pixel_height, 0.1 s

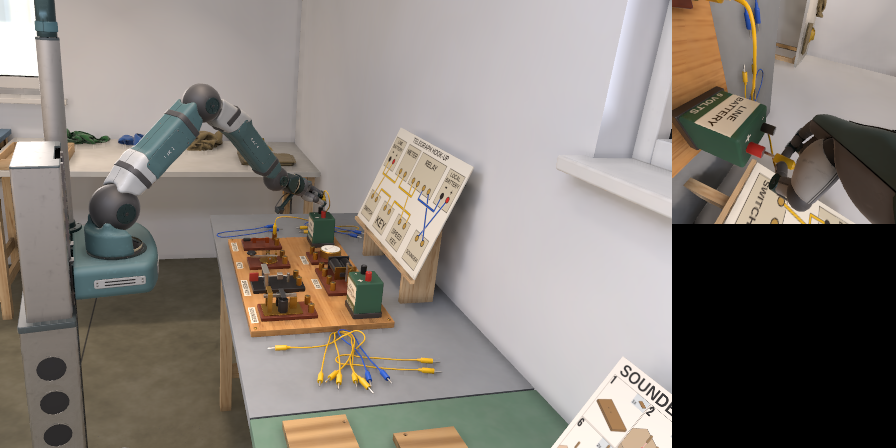R 15 586 1871, 87 48 11, -11 -4 99, 0, tips 19 36 106, 18 58 108, 7 46 61. Base. Camera 755, 2 33 94, 100 -7 0

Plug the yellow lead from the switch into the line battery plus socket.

R327203166500500500499t501509496i502489494m500500501 B500500500
